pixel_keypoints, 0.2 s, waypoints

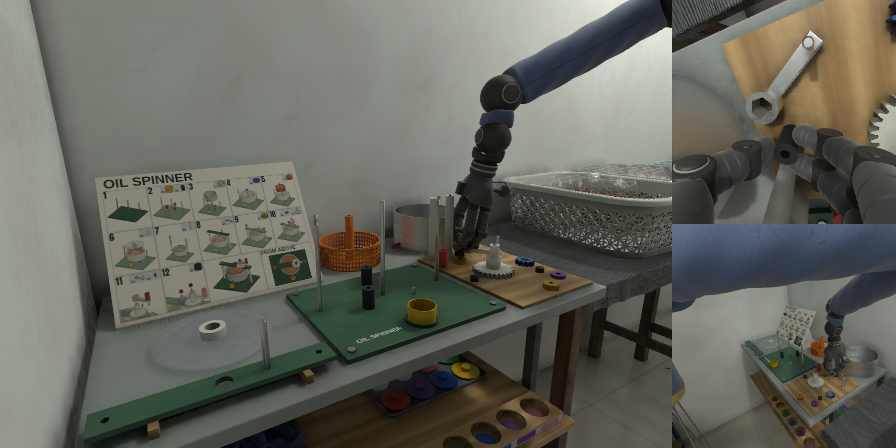R 320 42 992, -15 91 39, 10 41 -91, 14, tips 0 -19 177, 15 17 178, -15 16 179. Base. Camera 353, -4 -97 -25

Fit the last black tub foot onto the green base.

R639409478622475473625480486t500515494i500488495m500487494 B500500500
